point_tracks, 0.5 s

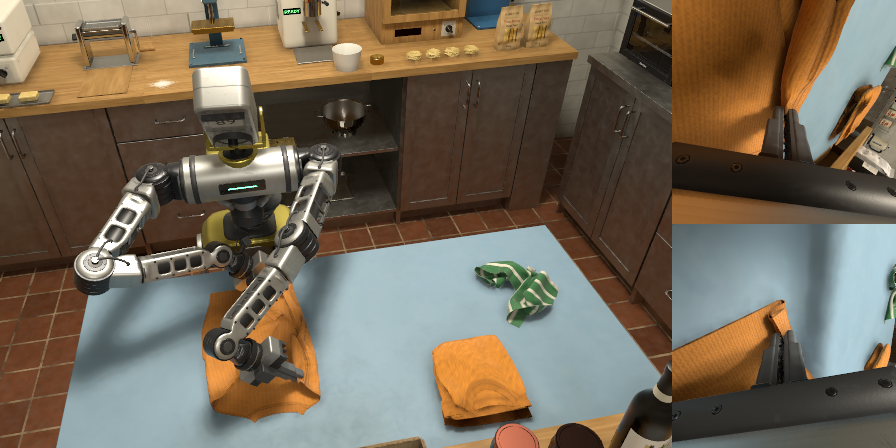R -145 170 1547, 72 45 53, 67 -65 -35, 3. L -90 346 1319, 73 45 52, 66 -66 -36, 4. Base. Camera 1932, -2 -79 -62
0: (245.5, 268.0, 1.484)
1: (278.4, 289.1, 1.551)
2: (283.9, 283.7, 1.543)
10: (253.6, 356.8, 1.256)
11: (298.9, 371.0, 1.315)
12: (292.2, 376.9, 1.323)
base: (0.000, 0.000, 0.000)

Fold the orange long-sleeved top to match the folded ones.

0: (245.1, 268.7, 1.484)
1: (278.3, 289.5, 1.551)
2: (283.4, 284.6, 1.544)
10: (252.3, 357.8, 1.258)
11: (297.5, 372.0, 1.317)
12: (291.0, 377.7, 1.325)
